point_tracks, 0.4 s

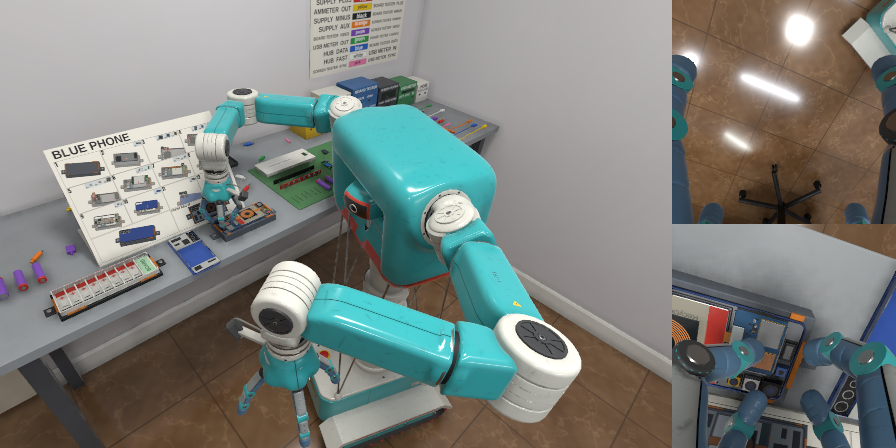R -314 -16 1079, -7 79 60, -97 10 -24, 37, tips 0 -26 123, 25 0 123, 0 25 123, -25 0 123. L -70 257 598, -5 78 62, -36 -59 72, 126, tips 0 73 123, 73 0 123, 0 -73 123, -73 0 123. Base. Camera 729, 6 -79 -62
0: (216.1, 179.6, 1.007)
1: (231.8, 216.1, 1.086)
2: (210.3, 218.0, 1.073)
3: (0.000, -0.026, 0.123)
4: (0.025, 0.000, 0.123)
5: (0.000, 0.025, 0.123)
6: (-0.025, 0.000, 0.123)
10: (287.9, 344.6, 0.524)
11: (277.4, 351.5, 0.651)
12: (303.8, 438.6, 0.545)
13: (0.000, 0.073, 0.123)
14: (0.073, 0.000, 0.123)
15: (0.000, -0.073, 0.123)
16: (-0.073, 0.000, 0.123)
base: (0.000, 0.000, 0.000)

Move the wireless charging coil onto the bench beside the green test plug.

0: (224.1, 176.2, 1.021)
1: (238.7, 214.2, 1.094)
2: (218.1, 212.4, 1.094)
3: (0.000, -0.027, 0.123)
4: (0.026, 0.000, 0.123)
6: (-0.026, 0.000, 0.123)
10: (288.0, 344.5, 0.524)
11: (277.4, 351.5, 0.651)
12: (303.8, 438.5, 0.545)
